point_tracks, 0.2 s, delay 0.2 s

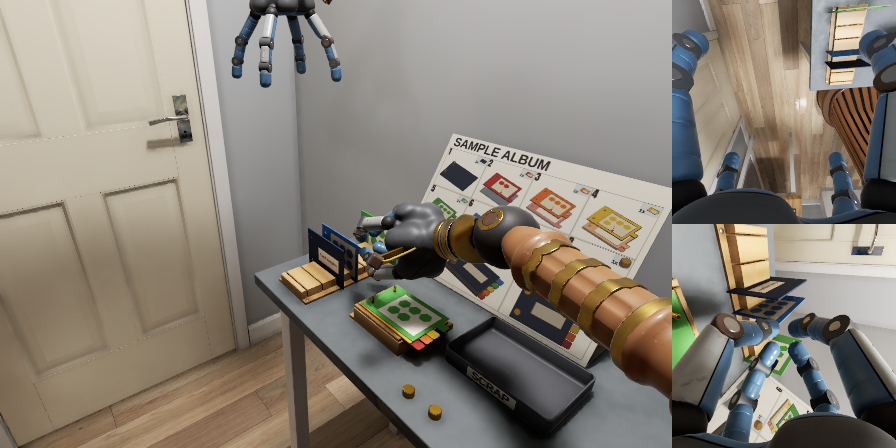R 67 33 769, -54 6 84, 40 -86 31, 22, tips 0 -21 179, 20 0 179, 0 21 179, -21 0 179. L -107 -320 875, 0 90 44, 97 10 -21, 195, tips 0 110 179, 110 0 179, 0 -110 179, -110 0 179. Base. Camera 496, 0 -89 -45
0: (416.6, 239.4, 0.668)
1: (367.0, 251.0, 0.763)
2: (375.4, 231.1, 0.776)
3: (0.000, -0.021, 0.179)
4: (0.020, 0.000, 0.179)
5: (0.000, 0.021, 0.179)
6: (-0.021, 0.000, 0.179)
10: (281.0, 7.0, 0.822)
11: (334.0, 72.5, 0.853)
12: (237.1, 69.8, 0.897)
13: (0.000, 0.110, 0.179)
14: (0.110, 0.000, 0.179)
15: (0.000, -0.110, 0.179)
16: (-0.110, 0.000, 0.179)
base: (0.000, 0.000, 0.000)

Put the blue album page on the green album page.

0: (414.1, 241.9, 0.674)
1: (365.5, 252.6, 0.769)
2: (373.8, 233.0, 0.782)
4: (0.021, 0.000, 0.179)
6: (-0.020, 0.000, 0.179)
10: (281.1, 6.9, 0.822)
11: (334.1, 72.5, 0.852)
12: (237.2, 69.8, 0.897)
